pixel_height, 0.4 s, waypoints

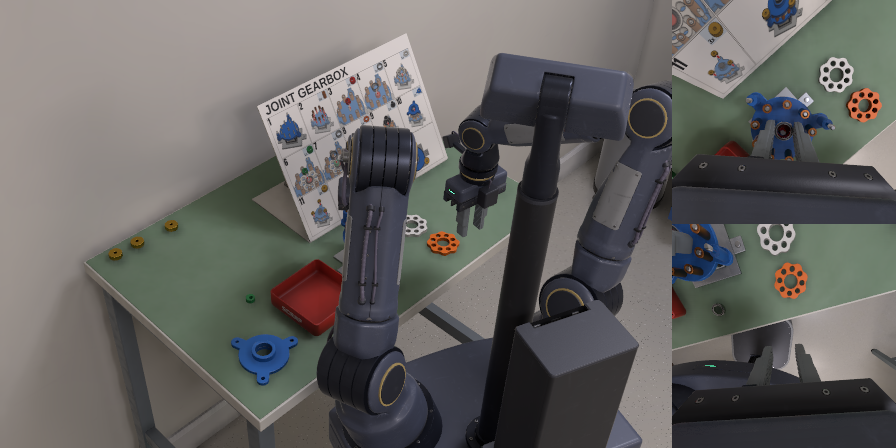R 253 1150 1311, 0 100 0, 83 1 56, 30. L 60 1194 1367, 2 97 24, 100 0 -5, 24. Base. Camera 1282, 0 66 75, 100 0 0

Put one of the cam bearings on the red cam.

R469225131 L367227078500500501476 B500500500
